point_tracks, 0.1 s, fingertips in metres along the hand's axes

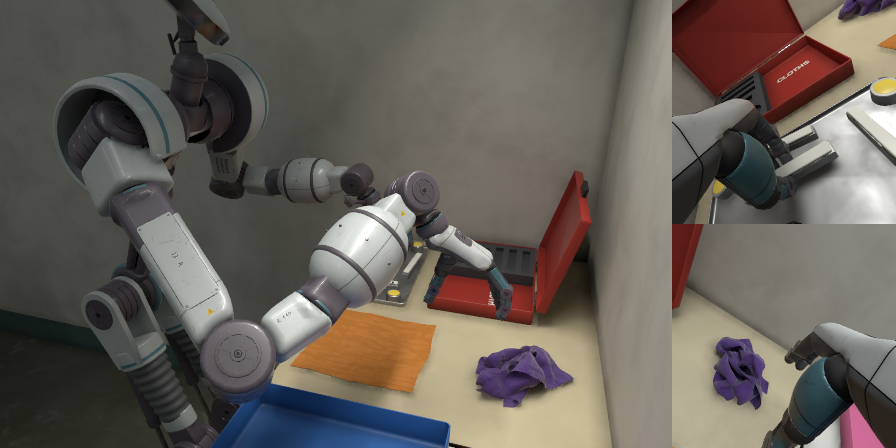R 261 157 1166, 0 92 38, 94 12 -31, 119, tips 21 -14 152, 30 130 154, 6 130 155. L 170 92 1757, 1 93 38, -96 -10 28, 15, tips 22 -40 153, 30 -75 155, 6 -75 155. Base. Camera 802, 0 -92 -38
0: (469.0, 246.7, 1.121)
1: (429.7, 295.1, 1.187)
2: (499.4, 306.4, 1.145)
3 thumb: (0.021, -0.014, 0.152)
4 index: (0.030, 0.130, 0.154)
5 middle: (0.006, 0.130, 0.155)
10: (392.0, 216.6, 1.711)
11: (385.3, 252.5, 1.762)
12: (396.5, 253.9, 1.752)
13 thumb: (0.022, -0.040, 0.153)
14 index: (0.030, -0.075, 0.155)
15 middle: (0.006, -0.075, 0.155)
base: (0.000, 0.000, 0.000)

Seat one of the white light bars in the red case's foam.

0: (469.0, 246.7, 1.121)
1: (429.8, 295.2, 1.187)
2: (499.5, 306.4, 1.145)
10: (393.7, 208.7, 1.702)
11: (389.2, 245.4, 1.750)
12: (395.8, 246.2, 1.744)
13 thumb: (0.023, -0.058, 0.148)
14 index: (0.030, -0.063, 0.151)
15 middle: (0.006, -0.069, 0.152)
